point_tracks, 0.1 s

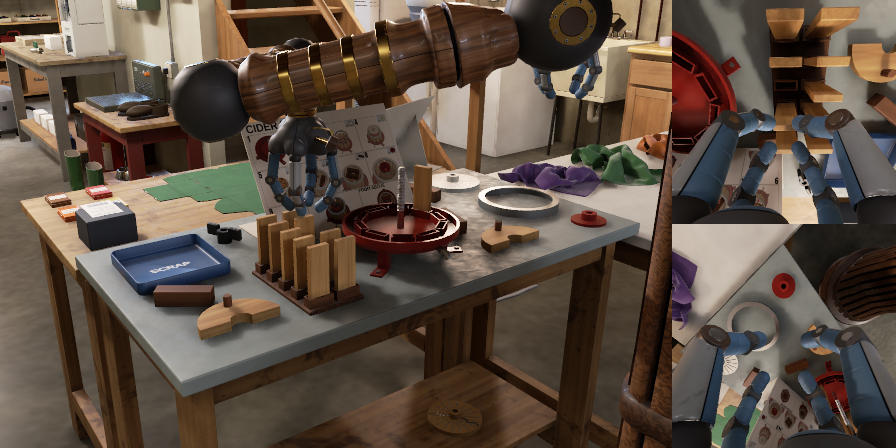R 527 -314 1608, 1 94 35, -78 23 -59, 70, tips 0 -45 179, 44 0 179, 0 44 179, -44 0 179. L -63 -43 1393, 2 93 35, -20 35 -91, 38, tips 0 29 179, 29 0 179, 0 -29 179, -29 0 179. Camera 605, -1 -94 -35
0: (567.3, 34.7, 1.566)
1: (572.9, 85.8, 1.634)
2: (550.3, 90.2, 1.582)
3: (0.000, -0.045, 0.179)
4: (0.044, 0.000, 0.179)
5: (0.000, 0.044, 0.179)
6: (-0.044, 0.000, 0.179)
10: (301.5, 143.8, 1.351)
11: (300.3, 206.6, 1.367)
12: (307.3, 197.3, 1.420)
13: (0.000, 0.029, 0.179)
14: (0.029, 0.000, 0.179)
15: (0.000, -0.029, 0.179)
16: (-0.029, 0.000, 0.179)

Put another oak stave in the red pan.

0: (567.3, 34.8, 1.566)
1: (572.9, 85.8, 1.635)
2: (550.3, 90.2, 1.582)
10: (300.4, 145.2, 1.349)
11: (299.0, 208.0, 1.365)
12: (305.8, 198.7, 1.418)
13: (0.000, 0.029, 0.178)
15: (-0.001, -0.028, 0.179)
